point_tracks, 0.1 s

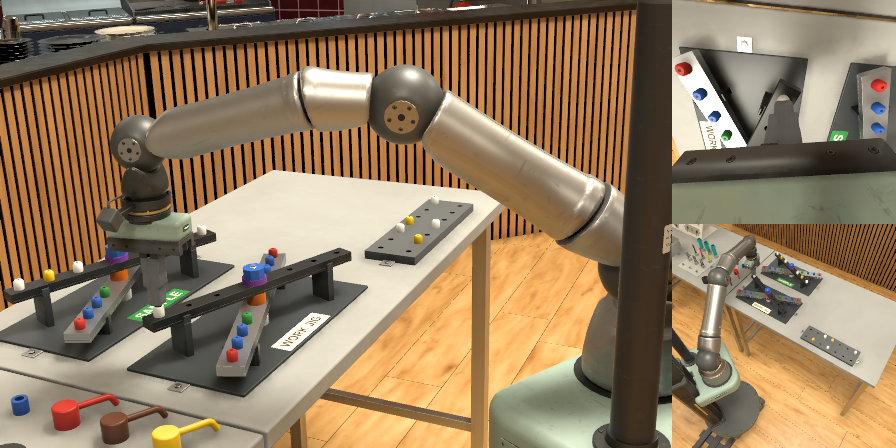R -255 103 1307, 4 94 33, -96 -6 28, 0. Base. Camera 1422, -4 -94 -33
0: (147.0, 215.2, 1.267)
1: (162.4, 295.4, 1.304)
2: (149.7, 294.3, 1.309)
base: (0.000, 0.000, 0.000)

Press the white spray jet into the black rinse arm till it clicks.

0: (147.6, 196.5, 1.260)
1: (162.9, 277.6, 1.297)
2: (150.1, 276.6, 1.303)
